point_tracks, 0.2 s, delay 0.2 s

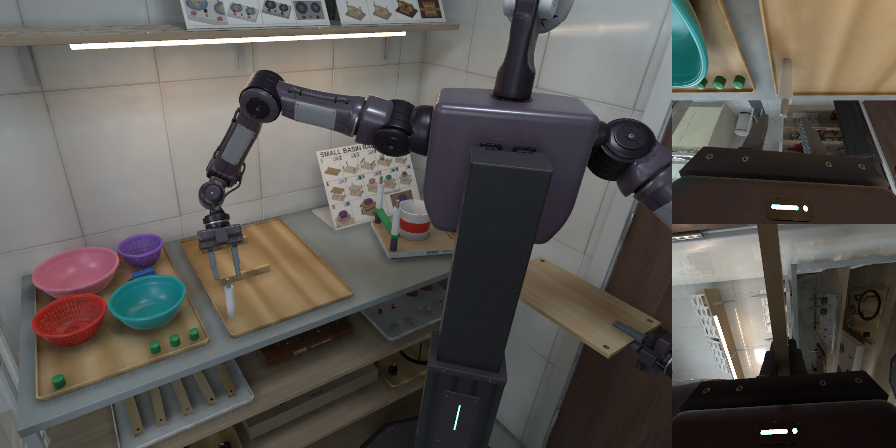R 732 272 1166, -51 -42 75, -2 88 48, 12. L -284 128 1174, 21 97 -7, 92 -18 35, 44. Base. Camera 823, 2 -88 -48
0: (666.0, 357.7, 1.076)
1: (618.9, 323.1, 1.159)
2: (614.9, 332.5, 1.174)
10: (217.3, 227.3, 1.182)
11: (238.4, 269.4, 1.185)
12: (213.7, 274.7, 1.162)
base: (0.000, 0.000, 0.000)

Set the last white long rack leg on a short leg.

0: (665.5, 358.0, 1.077)
1: (618.3, 324.3, 1.161)
2: (615.6, 330.1, 1.171)
10: (218.5, 233.5, 1.187)
11: (239.4, 275.6, 1.191)
12: (214.8, 280.8, 1.168)
